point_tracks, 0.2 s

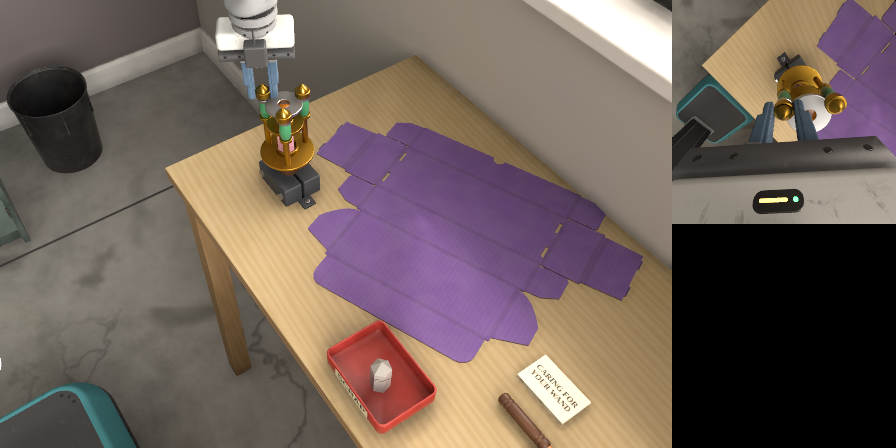R -116 -212 1094, 2 62 78, 100 -5 2, 23. Camera 926, -1 -62 -78
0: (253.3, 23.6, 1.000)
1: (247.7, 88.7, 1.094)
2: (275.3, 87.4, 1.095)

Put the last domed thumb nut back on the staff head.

0: (253.6, 25.1, 1.000)
1: (251.4, 85.8, 1.100)
2: (271.8, 92.8, 1.089)
